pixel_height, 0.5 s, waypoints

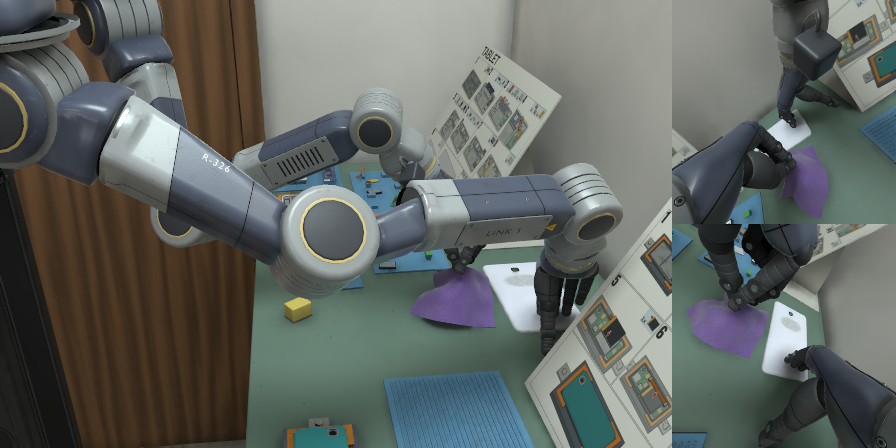R 269 533 753, -2 99 -13, 26 13 96, 96, tips 15 -12 123, 21 106 124, 4 107 125, -13 107 122, -28 104 102. L 159 470 822, 0 100 0, -100 0 -8, 0, tips 15 -46 123, 24 -46 124, 6 -49 127, -10 -43 56, -22 -42 51. Base. Camera 559, -1 44 90, 100 3 0

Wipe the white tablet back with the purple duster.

R544334016496500502500t500500500i500500500m499496501r500500500 L534236091500500500501t506468481i493516491m497520486r500500500l501501500 B500500500
